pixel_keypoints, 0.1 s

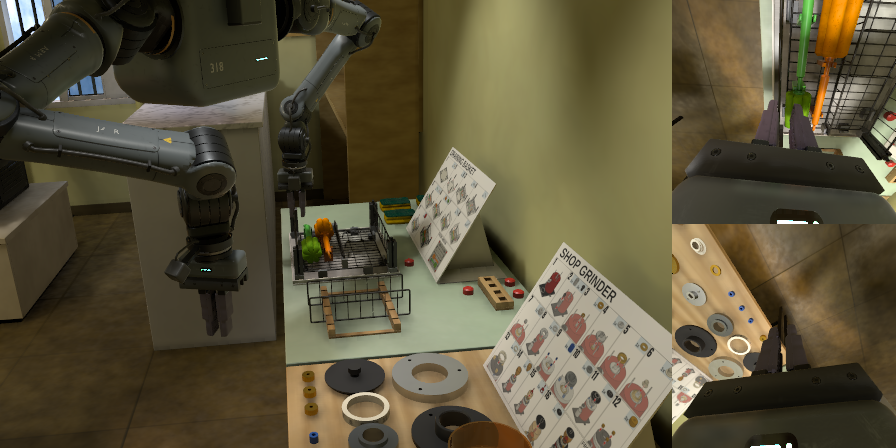R -184 161 1028, 4 94 34, -98 -3 20, 12. L -109 -35 1841, 4 94 35, 100 -2 -5, 20. Base. Camera 742, -4 -94 -34

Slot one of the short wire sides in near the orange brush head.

R375545500 L465425474475487472461487476 B500500500
